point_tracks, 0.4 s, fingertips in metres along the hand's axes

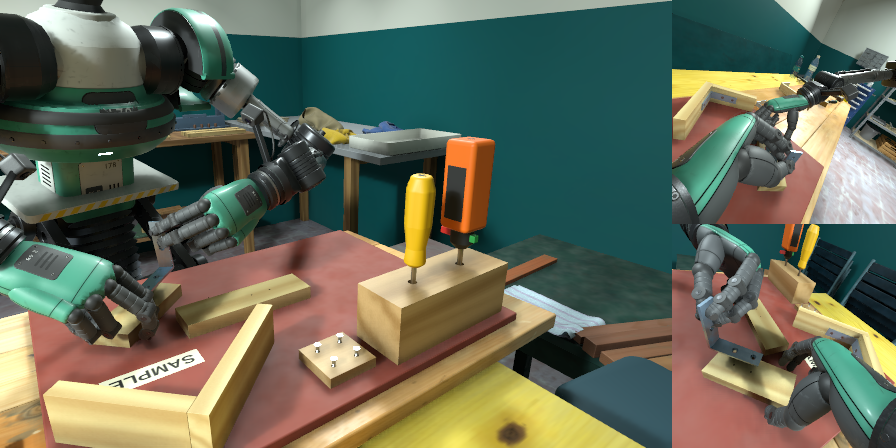R -255 117 514, 13 76 64, 98 -2 -17, 58, tips 15 10 124, 24 83 126, 7 83 125, -10 40 66, -22 39 59. L -229 13 589, -89 45 9, -3 -25 97, 0, tips 16 -40 124, 24 -53 126, 7 -53 125, -10 -43 56, -22 -42 51. Base. Camera 312, 0 -94 -33
0: (63.0, 249.8, 0.437)
1: (87.5, 322.7, 0.520)
2: (147.5, 323.7, 0.507)
3 thumb: (0.015, 0.010, 0.124)
4 index: (0.024, 0.083, 0.126)
5 middle: (0.007, 0.083, 0.125)
6 ring: (-0.010, 0.040, 0.066)
7 little: (-0.022, 0.039, 0.059)
10: (241.9, 191.7, 0.578)
11: (167.0, 230.7, 0.598)
12: (161.8, 234.7, 0.579)
13 thumb: (0.016, -0.040, 0.124)
14 index: (0.024, -0.053, 0.126)
15 middle: (0.007, -0.053, 0.125)
16 ring: (-0.010, -0.043, 0.056)
17 little: (-0.022, -0.042, 0.051)
base: (0.000, 0.000, 0.000)

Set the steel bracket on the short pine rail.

0: (63.1, 249.6, 0.437)
1: (87.5, 322.6, 0.521)
2: (147.7, 323.5, 0.507)
3 thumb: (0.015, 0.009, 0.124)
5 middle: (0.006, 0.084, 0.125)
7 little: (-0.021, 0.039, 0.059)
10: (241.9, 192.8, 0.578)
11: (167.3, 232.0, 0.599)
12: (162.1, 236.1, 0.580)
13 thumb: (0.018, -0.055, 0.119)
14 index: (0.022, -0.045, 0.122)
15 middle: (0.005, -0.045, 0.121)
16 ring: (-0.010, -0.042, 0.056)
17 little: (-0.021, -0.041, 0.051)
